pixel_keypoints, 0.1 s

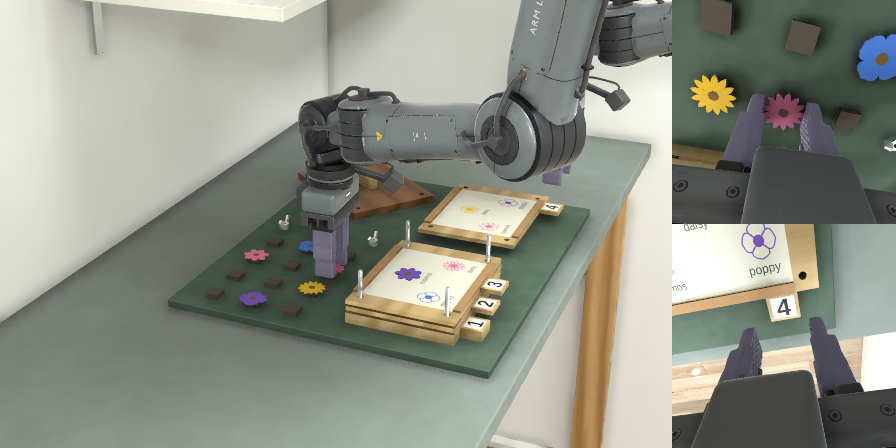R 344 -83 1741, 0 91 41, 42 -38 83, 44. L -7 54 1588, 1 91 41, 38 -38 84, 34. Base. Camera 737, -1 -91 -41

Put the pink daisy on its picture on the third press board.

R724309500 L510413490516521489503543491 B500500500
